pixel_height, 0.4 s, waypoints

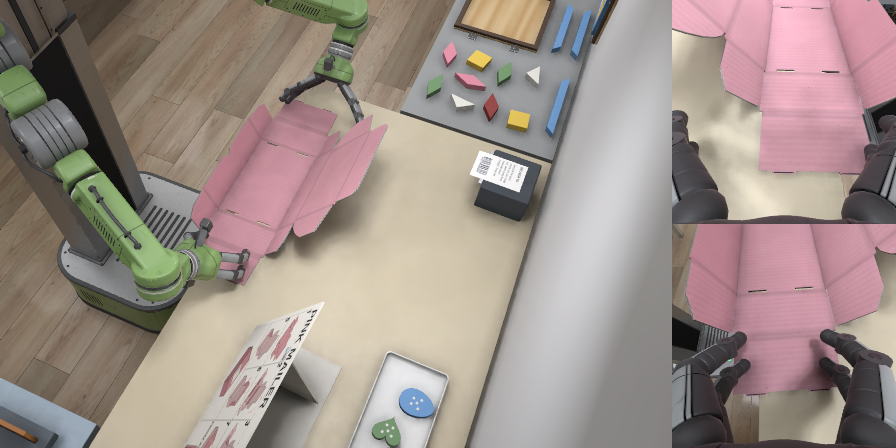R -215 1151 648, 28 75 60, 91 0 -43, 82, tips 18 -49 146, 18 49 147, -18 51 146, -18 -50 146. L -10 1156 1037, -28 67 -69, -93 0 38, 126, tips 19 101 127, 18 -102 128, -18 -102 129, -18 100 130. Base. Camera 1179, 2 85 53, 100 -2 0

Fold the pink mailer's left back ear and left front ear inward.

R226255017501498500501i500500500m500484501r500516501 L321116023501500500500t500500500i500500500m500500500r500503498 B486500500
